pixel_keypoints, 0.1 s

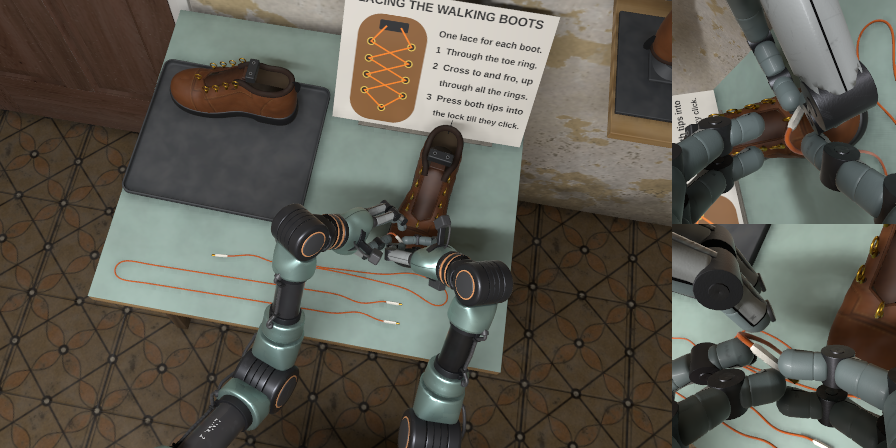R 121 40 1301, -47 -23 86, 88 -9 46, 0, tips 0 -8 129, 12 5 130, -12 3 130. L 99 14 1281, 67 0 75, -46 79 41, 22, tips 0 19 145, 12 -20 146, -12 -20 146. Base. Camera 2144, 1 -36 -93

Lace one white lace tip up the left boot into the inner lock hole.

R602557500t500502498i500496497m500499499 L510511500548522499558498501t500496500i500504500m500504500 B500500500
